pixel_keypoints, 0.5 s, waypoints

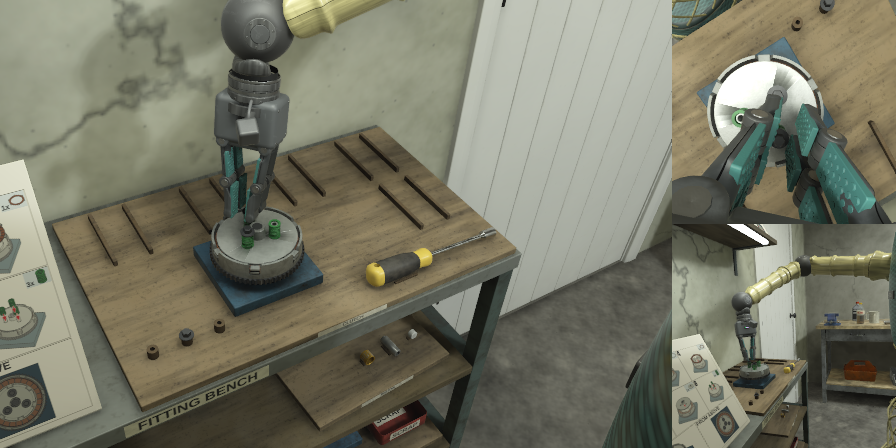R -119 -31 975, -12 88 46, -96 -23 18, 16. Base. Camera 747, 6 -76 -65

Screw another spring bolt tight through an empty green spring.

R404336495428453514407469487 B500500500
